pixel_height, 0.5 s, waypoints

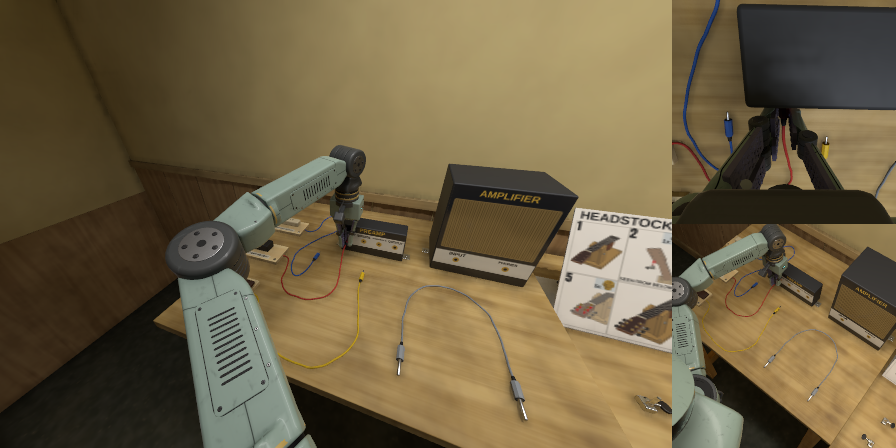R 32 399 561, 2 100 7, 95 0 -31, 10. Base. Camera 463, 0 52 85, 100 0 0

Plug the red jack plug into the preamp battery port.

R346238065500501500515 B500500500
